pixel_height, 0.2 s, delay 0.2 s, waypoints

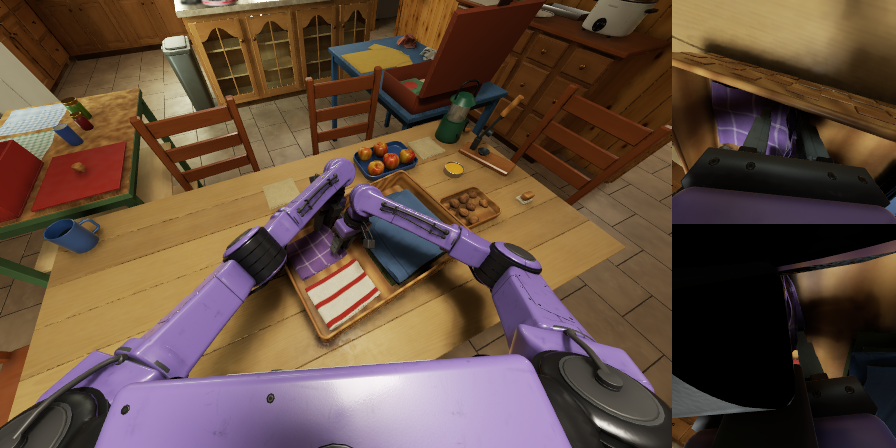R 12 638 351, -31 94 -14, 78 34 52, 36. L -45 638 435, -26 94 -22, 80 34 49, 36. Base. Camera 685, 0 82 57, 100 0 0

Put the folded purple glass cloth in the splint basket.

R339246046503500495496 L322224045503499495496 B500500500
